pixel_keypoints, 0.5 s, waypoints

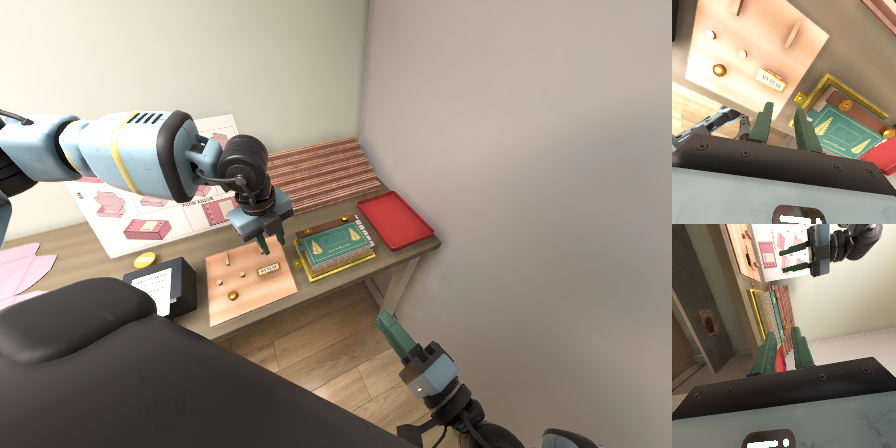R 89 180 414, -57 -60 57, -1 -68 -73, 22. L -143 45 510, 1 67 74, 74 -50 45, 30. Base. Head 22 47. Camera 515, 0 -68 -73

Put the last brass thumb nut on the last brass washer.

R600741499 L376522460407559475390586459 B500500500 E499500
